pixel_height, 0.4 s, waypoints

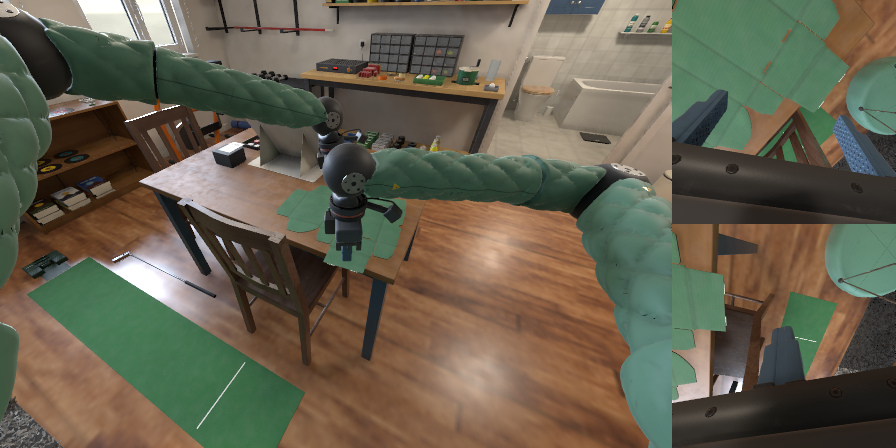R 22 411 365, 0 100 0, 0 0 -100, 0. L 11 407 633, 18 98 0, 1 0 -100, 110. Base. Head 0 40. Camera 637, 0 66 75, 100 1 0

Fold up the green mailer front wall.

R348254226500500500500 L341186232500500500500 B507457528
